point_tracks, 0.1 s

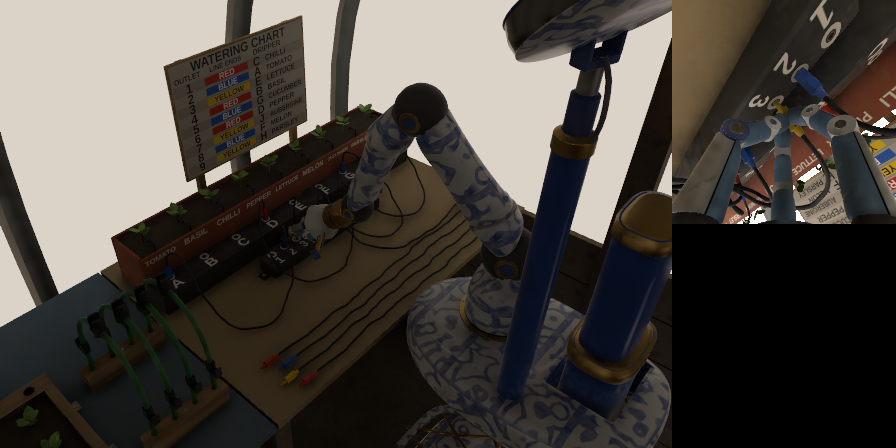R -91 19 1553, -55 23 80, -59 -79 -18, 1, tips 0 -2 144, 12 6 146, -10 4 146. Base. Camera 1037, -1 -79 -62
0: (324.4, 219.3, 1.457)
1: (301.5, 233.7, 1.555)
2: (296.4, 227.0, 1.552)
3: (0.000, -0.002, 0.144)
4: (0.012, 0.006, 0.146)
5: (-0.010, 0.004, 0.146)
base: (0.000, 0.000, 0.000)

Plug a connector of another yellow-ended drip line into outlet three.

0: (324.5, 222.0, 1.460)
1: (302.1, 236.3, 1.559)
2: (296.5, 229.0, 1.555)
3: (0.000, 0.009, 0.137)
4: (-0.007, -0.004, 0.133)
5: (0.011, -0.006, 0.132)
